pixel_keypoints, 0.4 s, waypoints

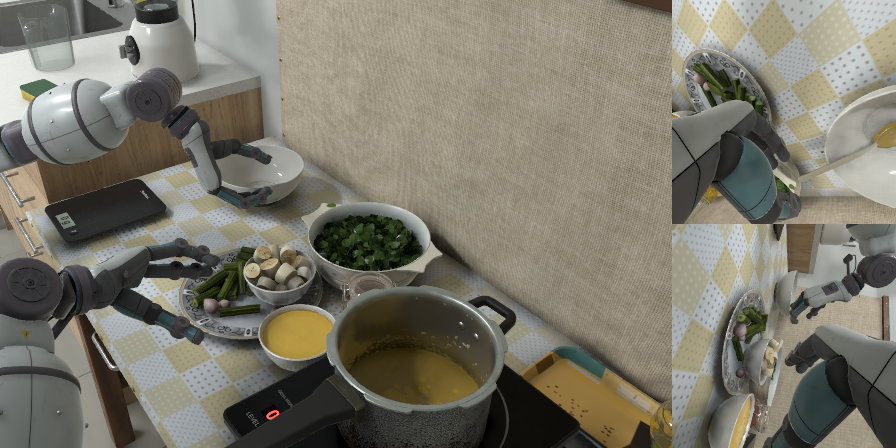R -205 110 963, 89 33 31, -5 -61 79, 119, tips 21 -14 152, 30 130 154, 6 130 155. L -148 -95 1274, 88 10 46, 7 -99 8, 45, tips 21 -24 153, 30 -90 154, 6 -89 154. Camera 768, 0 -83 -56

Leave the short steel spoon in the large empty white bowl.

R283572500t500500500i500500500m500500500 L336376437402364440399420440t500501500i500498500m500497500
